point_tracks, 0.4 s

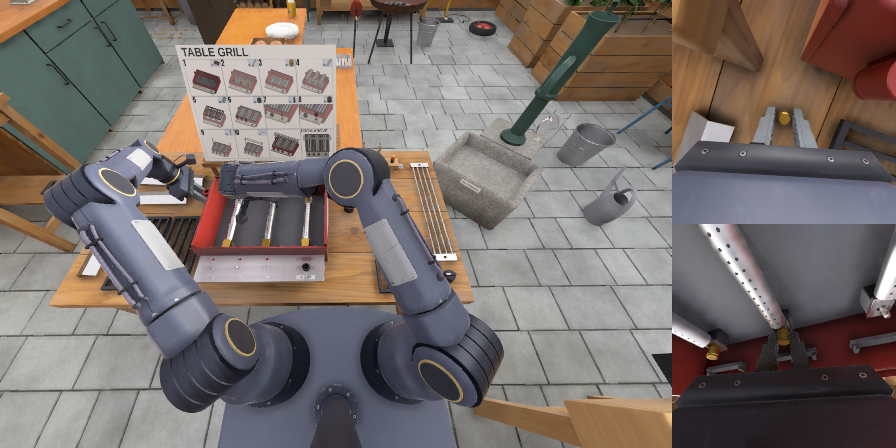R -209 -89 775, 12 5 99, -97 -21 13, 15. L -463 -95 842, 33 42 85, 27 82 -51, 23. Base. Camera 1503, 0 -53 -85
0: (254.4, 188.7, 0.656)
1: (276.2, 196.7, 0.773)
2: (266.2, 194.7, 0.777)
10: (174.3, 176.7, 0.741)
11: (204.8, 200.9, 0.832)
12: (204.9, 191.8, 0.853)
base: (0.000, 0.000, 0.000)

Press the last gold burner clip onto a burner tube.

0: (254.1, 188.2, 0.654)
1: (278.1, 196.8, 0.770)
2: (263.9, 193.8, 0.777)
10: (174.4, 176.8, 0.741)
11: (204.8, 198.5, 0.837)
12: (204.9, 194.3, 0.848)
